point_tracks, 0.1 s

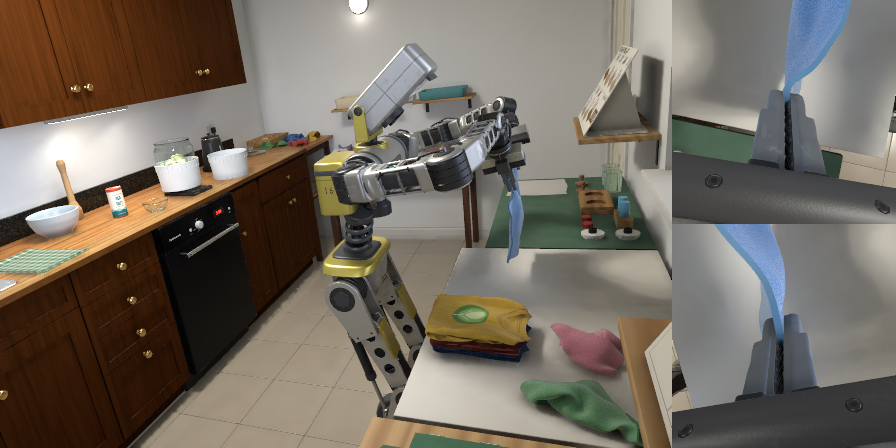R 495 -107 1425, 44 72 53, 87 -20 -46, 3. L 567 -183 1597, 8 96 -27, -87 20 44, 3. Base. Camera 1501, -14 -94 -31
0: (499.1, 150.9, 1.361)
1: (506.6, 185.9, 1.430)
2: (514.8, 184.0, 1.420)
10: (507.9, 130.4, 1.630)
11: (510.9, 165.9, 1.602)
12: (518.2, 164.1, 1.592)
base: (0.000, 0.000, 0.000)

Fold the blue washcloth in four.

0: (499.2, 150.9, 1.361)
1: (507.0, 185.8, 1.429)
2: (514.3, 184.1, 1.420)
10: (508.0, 130.4, 1.630)
11: (511.1, 165.8, 1.602)
12: (517.9, 164.1, 1.593)
